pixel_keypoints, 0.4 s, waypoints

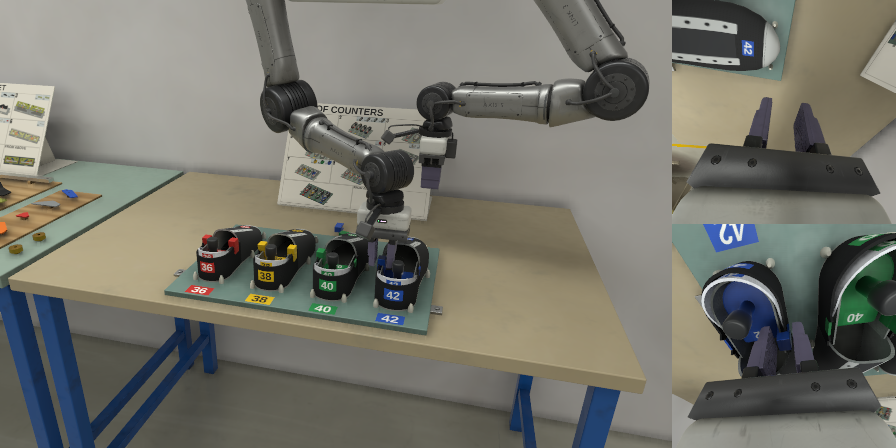R 89 65 1012, -2 93 37, -97 -11 21, 23. L 209 -97 1155, -2 92 40, 25 -38 89, 30. Base. Camera 538, 2 -92 -39

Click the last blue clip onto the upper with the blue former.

R548450495554540496536536495 L598353500
